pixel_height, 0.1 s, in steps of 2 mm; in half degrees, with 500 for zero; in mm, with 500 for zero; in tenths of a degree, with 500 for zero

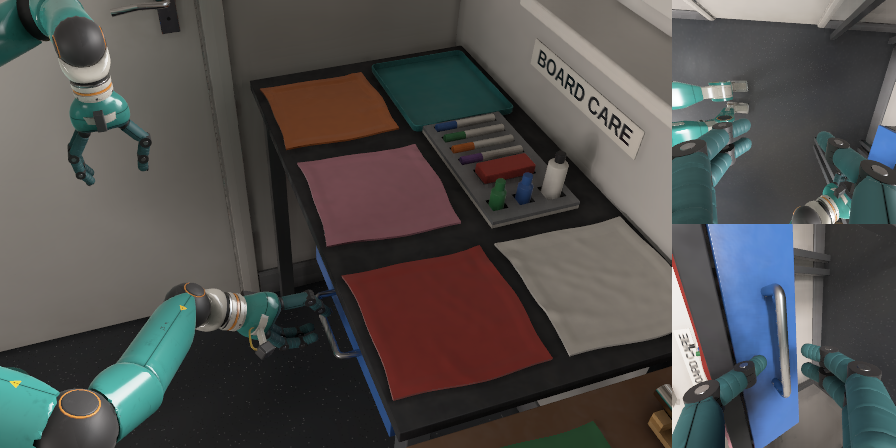R -43 891 716, 81 51 28, -49 86 -14, 37, tips 0 -27 145, 12 26 146, -12 26 146. L -384 692 892, -1 100 0, 95 1 31, 72, tips 0 45 146, 12 -44 147, -12 -44 147. Base. Camera 1622, -1 68 73, 100 1 0

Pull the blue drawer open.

R321322362500500500497t500503500i500498500m500498500 L115167465500500500501t500500500i500500500m500500500 B500500500
